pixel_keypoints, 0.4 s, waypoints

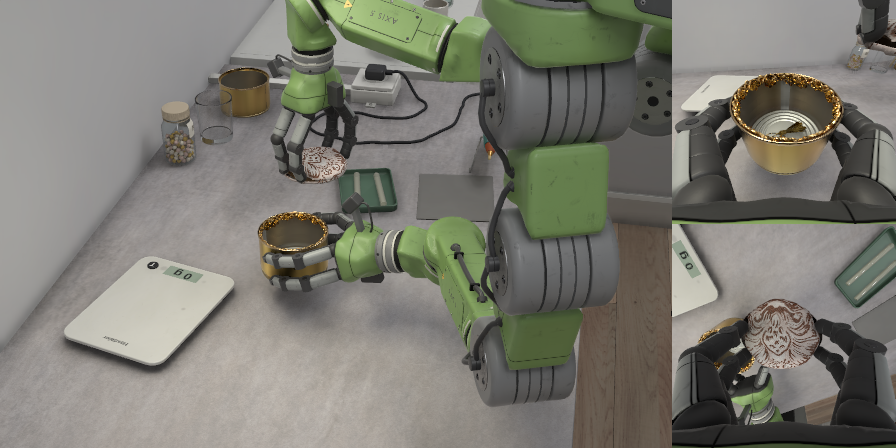R -30 -100 1579, 2 83 55, 69 -41 60, 74, tips 19 -47 147, 18 43 146, -18 44 146, -18 -49 147. L -62 38 1530, -86 0 50, 44 -50 75, 93, tips 18 57 147, 18 -52 147, -18 -53 147, -18 57 147. Camera 1711, -2 -84 -54

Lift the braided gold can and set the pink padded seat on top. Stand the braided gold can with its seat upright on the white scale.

R455333448445465449472426452t499503499i500490499m500489499r500516499 L529540500472513496440565504t500490501i500518500m500519500r500478500
